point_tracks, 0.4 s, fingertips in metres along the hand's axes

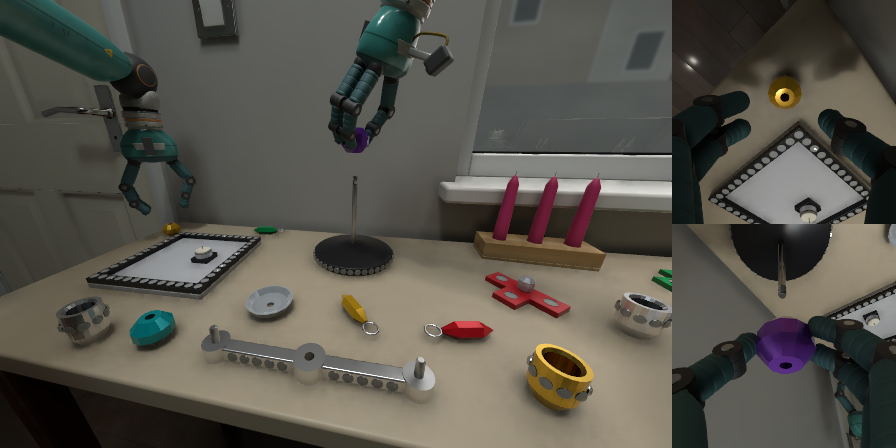R 33 -134 357, -30 77 56, -66 26 -71, 35, tips 0 -26 145, 12 25 146, -12 26 146. L -366 -44 498, 0 94 34, 83 -19 53, 50, tips 0 34 146, 12 -33 147, -12 -33 147. Base. Head 10 20. Camera 201, 0 -94 -34
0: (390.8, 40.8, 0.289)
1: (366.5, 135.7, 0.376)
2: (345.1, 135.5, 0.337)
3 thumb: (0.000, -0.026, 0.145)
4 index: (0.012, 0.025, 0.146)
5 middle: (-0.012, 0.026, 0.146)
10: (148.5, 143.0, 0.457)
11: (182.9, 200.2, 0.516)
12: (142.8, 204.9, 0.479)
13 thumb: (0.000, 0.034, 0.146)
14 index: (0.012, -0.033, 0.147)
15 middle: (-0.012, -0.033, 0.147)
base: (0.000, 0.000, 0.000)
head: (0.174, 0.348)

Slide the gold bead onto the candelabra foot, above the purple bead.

0: (389.0, 71.2, 0.302)
1: (364.0, 156.9, 0.383)
2: (348.9, 158.4, 0.354)
3 thumb: (0.000, -0.013, 0.141)
4 index: (0.012, 0.017, 0.144)
5 middle: (-0.012, 0.014, 0.142)
10: (155.8, 165.8, 0.473)
11: (185.2, 219.2, 0.530)
12: (153.3, 224.1, 0.499)
13 thumb: (0.000, 0.027, 0.145)
14 index: (0.012, -0.026, 0.146)
15 middle: (-0.012, -0.026, 0.146)
